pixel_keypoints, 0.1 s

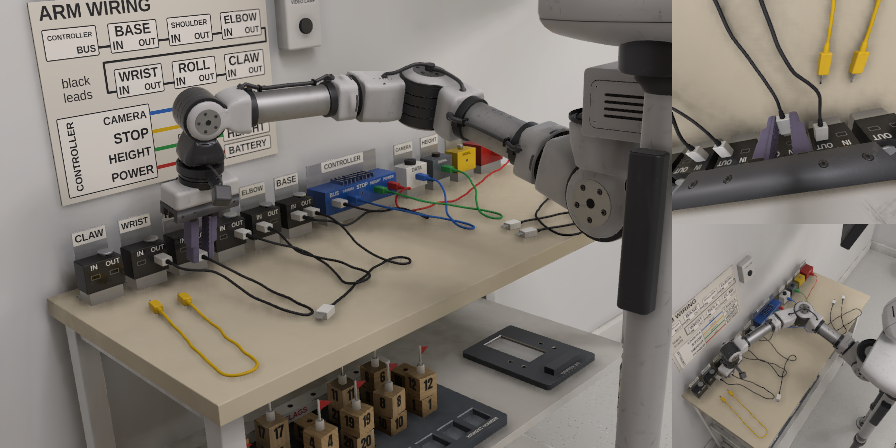R -212 42 1228, -8 89 45, -73 26 -63, 17. Base. Camera 460, -6 -95 -31

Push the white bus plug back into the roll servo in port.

R363433502368536497358541506
